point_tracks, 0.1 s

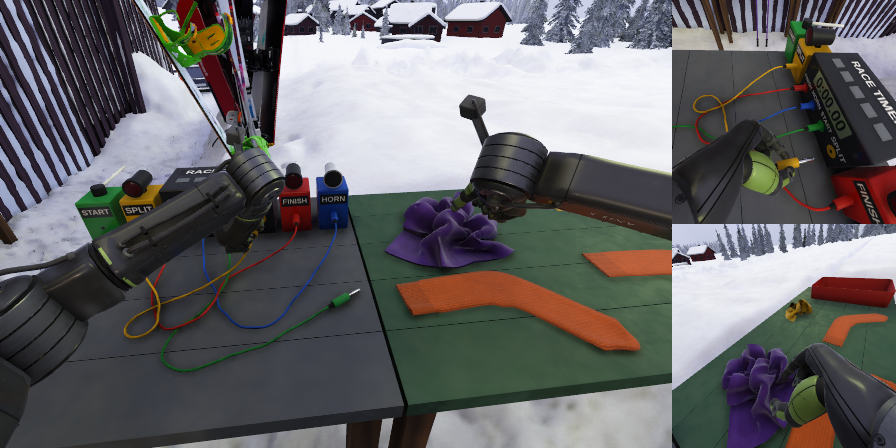R 240 -37 579, -25 31 92, 93 -19 32, 19, tips 15 23 124, 15 70 125, 7 44 74, -10 40 66, -21 39 60. L -166 12 640, 23 24 94, 91 -40 -12, 2, tips 15 -35 123, 16 -60 124, 7 -45 62, -10 -43 56, -22 -42 51. Base. Camera 1219, 0 -84 -54
0: (518.2, 172.5, 0.469)
1: (458.2, 204.6, 0.573)
2: (475.3, 201.0, 0.585)
3: (0.015, 0.023, 0.124)
4: (0.015, 0.070, 0.125)
5: (0.007, 0.044, 0.074)
6: (-0.010, 0.040, 0.066)
7: (-0.021, 0.039, 0.060)
10: (217.9, 213.1, 0.527)
11: (257.2, 226.7, 0.639)
12: (247.5, 231.1, 0.641)
13: (0.015, -0.035, 0.123)
14: (0.016, -0.060, 0.124)
15: (0.007, -0.045, 0.062)
16: (-0.010, -0.043, 0.056)
17: (-0.022, -0.042, 0.051)
base: (0.000, 0.000, 0.000)

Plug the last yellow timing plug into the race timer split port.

0: (517.8, 172.3, 0.469)
1: (457.9, 204.5, 0.573)
2: (475.0, 200.9, 0.585)
5: (0.007, 0.044, 0.073)
10: (219.6, 214.9, 0.545)
11: (257.1, 228.0, 0.657)
12: (248.6, 231.9, 0.660)
13: (0.017, -0.046, 0.120)
14: (0.018, -0.050, 0.121)
15: (0.007, -0.045, 0.063)
